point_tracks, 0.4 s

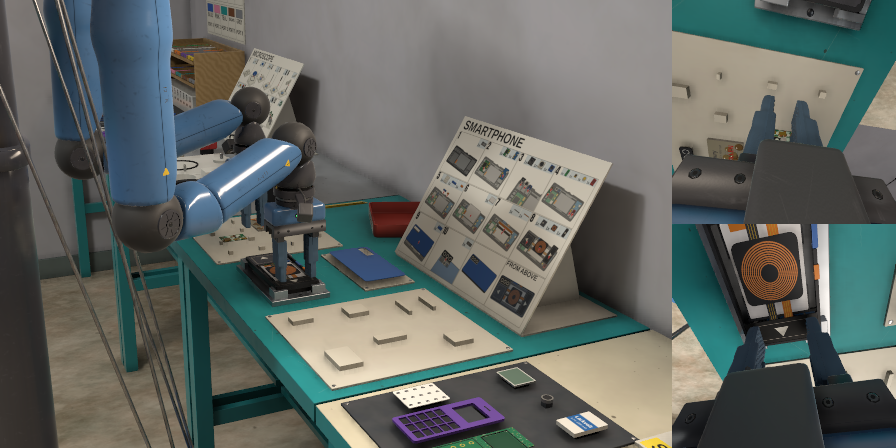R -70 81 1518, 0 95 30, 91 -13 40, 44. L -162 -9 1726, 0 95 30, -91 13 -39, 20. Base. Camera 585, 0 -95 -31
0: (293.6, 203.4, 1.481)
1: (277.4, 272.7, 1.505)
2: (311.8, 267.2, 1.530)
10: (250.9, 159.0, 1.689)
11: (242.9, 219.7, 1.718)
12: (262.3, 217.2, 1.734)
base: (0.000, 0.000, 0.000)

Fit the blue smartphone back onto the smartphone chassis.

0: (333.2, 189.9, 1.515)
1: (304.6, 259.7, 1.530)
2: (361.2, 250.8, 1.574)
10: (269.7, 152.3, 1.780)
11: (259.9, 210.3, 1.807)
12: (281.8, 207.5, 1.826)
